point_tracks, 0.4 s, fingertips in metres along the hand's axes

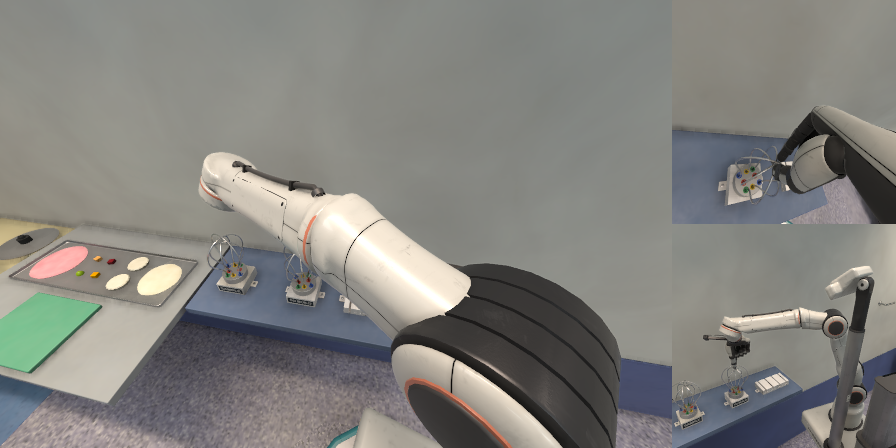R -106 56 645, 1 78 63, 69 -46 56, 0, tips 22 52 176, 23 81 178, 9 62 105, -14 57 94, -31 56 84. Base. Camera 691, 0 -78 -63
0: (291.8, 207.9, 0.569)
1: (294.6, 244.5, 0.639)
2: (300.1, 240.9, 0.651)
3 thumb: (0.022, 0.052, 0.176)
4 index: (0.023, 0.081, 0.178)
5 middle: (0.009, 0.062, 0.105)
6 ring: (-0.014, 0.057, 0.094)
7 little: (-0.031, 0.056, 0.084)
base: (0.000, 0.000, 0.000)

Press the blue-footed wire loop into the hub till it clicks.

0: (291.0, 206.8, 0.569)
1: (293.9, 243.5, 0.639)
2: (299.4, 239.9, 0.651)
4 index: (0.023, 0.082, 0.178)
6 ring: (-0.014, 0.058, 0.094)
7 little: (-0.030, 0.056, 0.084)
